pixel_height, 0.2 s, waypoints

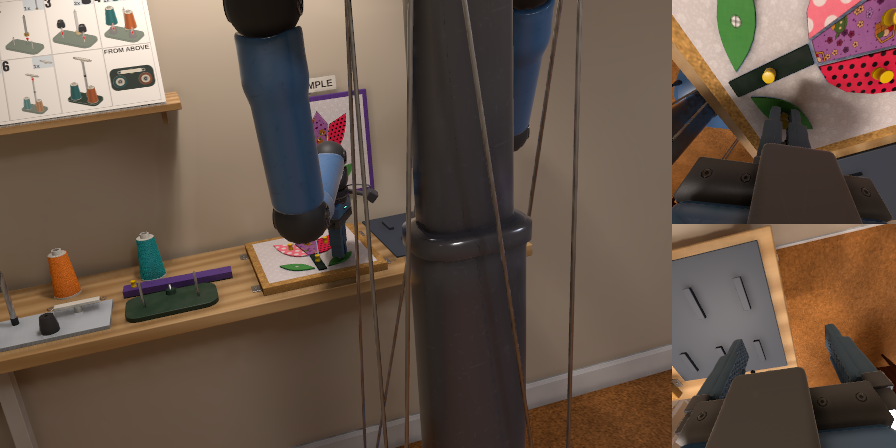R 338 473 1612, 0 100 0, 96 0 26, 94. L -51 571 1359, 0 100 0, 32 0 95, 10. Base. Camera 614, -4 35 94, 99 10 0

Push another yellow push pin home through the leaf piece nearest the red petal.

R481164141 L339253035500500500490 B500500500
